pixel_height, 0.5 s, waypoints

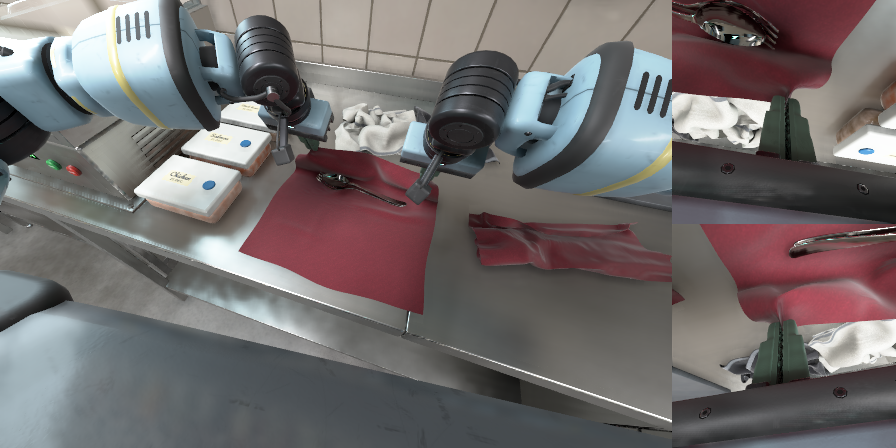R 173 318 345, 15 88 46, -94 -2 34, 2. L -49 312 427, 17 88 45, -94 0 35, 2. Base. Head 12 54. Camera 393, 0 81 58, 100 0 0

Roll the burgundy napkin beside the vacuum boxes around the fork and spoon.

R423192057521500492498 L306159064521500492498 B500500500
